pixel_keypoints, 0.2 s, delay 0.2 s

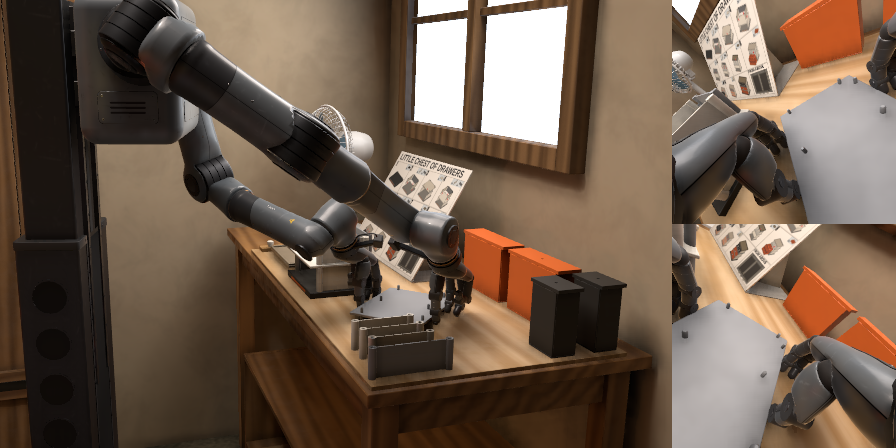R 221 180 1484, -6 96 27, 59 -18 79, 50, tips 17 14 124, 27 80 124, 6 80 124, -13 40 67. L 65 160 1569, 6 98 20, -38 20 -90, 50, tips 17 -13 124, 27 -80 124, 6 -80 124, -13 -40 67. Base. Camera 1262, 1 -98 -21

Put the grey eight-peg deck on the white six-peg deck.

R616539498601631497618616500t502500500i500501500m500500500r500500500 L522526499520613500530601497t502500500i500501500m500500500r500500500 B500500500
